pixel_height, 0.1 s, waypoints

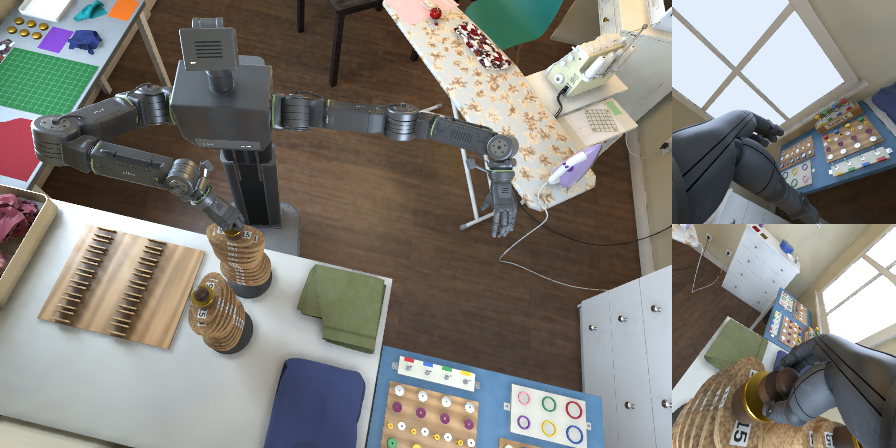R -203 1065 488, 0 100 0, 89 -1 -46, 31, tips 13 16 104, 20 60 105, 5 59 105, -8 36 47, -18 35 43. L 509 1009 496, 3 95 -30, -8 30 95, 81, tips 13 10 103, 18 -89 104, 3 -90 105, -11 -90 102, -24 -88 86. Base. Camera 1569, 7 90 42, 100 -8 0

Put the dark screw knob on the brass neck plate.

R231223496500500501485t502519495i499489497m500491497r500500500l501499501 L489219560501500500500 B500499500
